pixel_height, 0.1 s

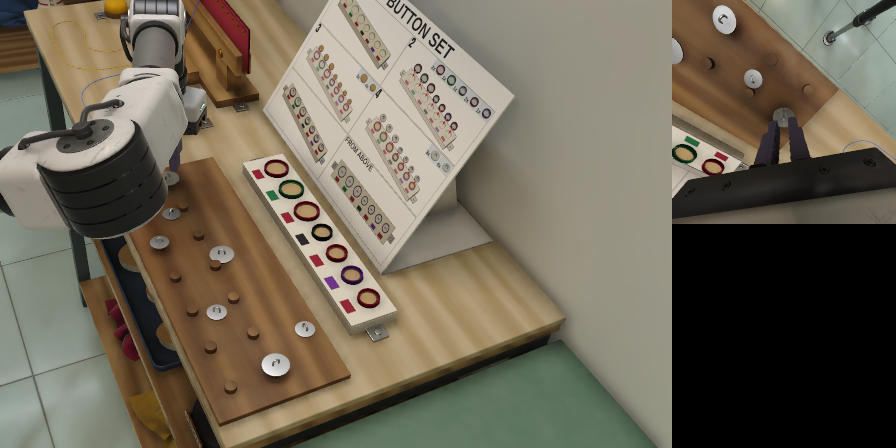R -179 721 913, 0 100 1, -98 0 19, 14. Camera 774, 7 67 74, 100 -10 0

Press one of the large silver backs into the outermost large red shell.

R167167039
